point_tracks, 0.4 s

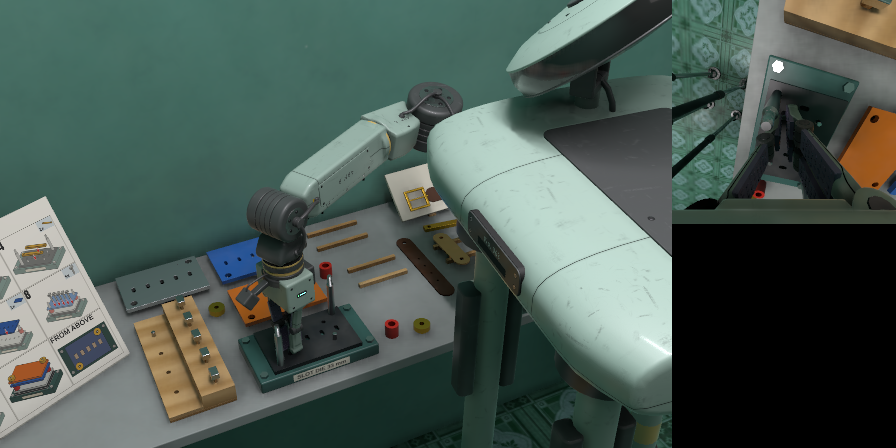R -71 190 1387, 6 83 55, -63 -40 67, 5. Base. Camera 1774, -5 -82 -57
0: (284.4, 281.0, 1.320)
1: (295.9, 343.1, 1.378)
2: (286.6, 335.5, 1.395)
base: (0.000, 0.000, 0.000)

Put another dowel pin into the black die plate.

0: (284.8, 285.0, 1.325)
1: (295.2, 346.0, 1.385)
2: (288.0, 339.9, 1.398)
